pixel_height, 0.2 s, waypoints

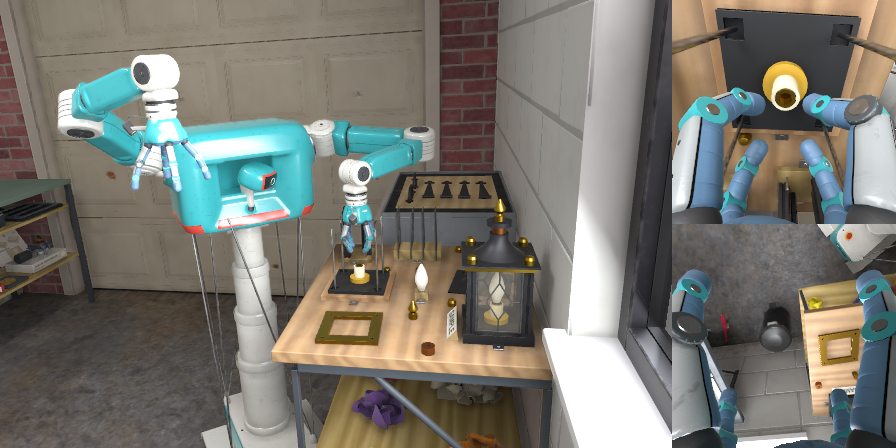R -354 223 1083, 0 100 0, 91 0 41, 126, tips 0 -73 123, 72 0 123, 0 72 123, -72 0 123. L 35 516 1427, 0 100 0, -81 0 -58, 44, tips 0 28 123, 28 0 123, 0 -29 123, -29 0 123. Base. Camera 645, -2 30 95, 100 6 0

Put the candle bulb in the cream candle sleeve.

R171178422 L359233166500486500501t500500500i500500500m500500500r500500500 B500500500
